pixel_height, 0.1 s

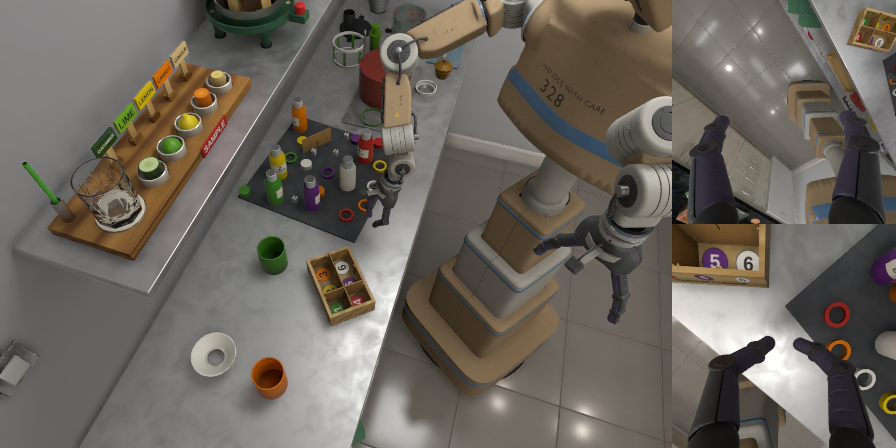R 95 1153 803, -27 96 -10, -38 -1 93, 21, tips 0 -19 146, 0 19 146. L 378 692 357, 0 100 0, -57 0 82, 126, tips 0 75 146, 0 -74 147. Base. Camera 1260, -1 83 56, 100 1 0

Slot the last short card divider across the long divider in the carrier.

R372212134500500500491t500503499i500495498 L575280568 B500500500
